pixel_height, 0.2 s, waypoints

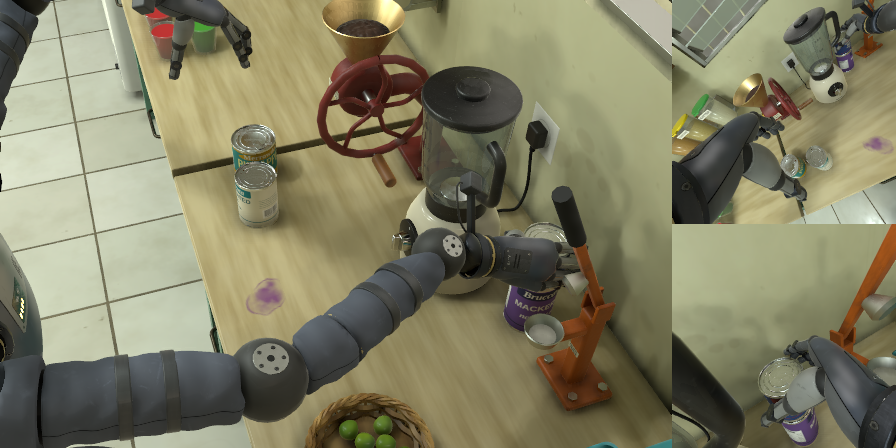R 320 897 839, 43 57 70, 89 -13 -44, 96, tips 15 -9 124, 21 102 125, 4 102 125, -13 102 122, -28 100 104. L -194 718 1047, 0 100 -2, -95 0 -32, 95, tips 15 7 124, 21 -102 125, 4 -104 125, -12 -103 122, -28 -102 103. Camera 1076, 0 71 70, 100 0 0

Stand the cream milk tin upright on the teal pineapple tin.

R538244189497501496500t500500500i500500500m500500500r500500500l500501499 L214077331497500499497t500501500i500500501m500501500r500500500l501502501
